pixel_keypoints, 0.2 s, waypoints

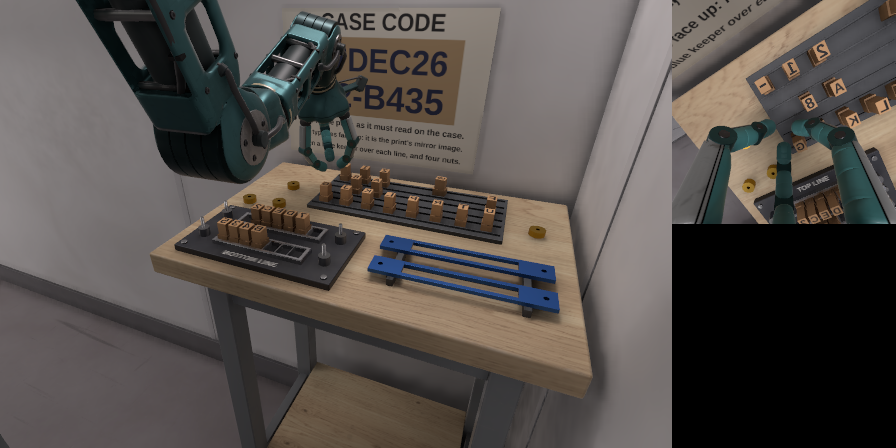R -10 -123 773, 13 78 61, 13 59 -79, 23, tips 0 -20 152, 17 10 152, -17 10 152. Base. Camera 354, -1 -87 -50

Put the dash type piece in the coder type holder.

R497308547504383549507402547t500500500i501501500m499501500 B500500500
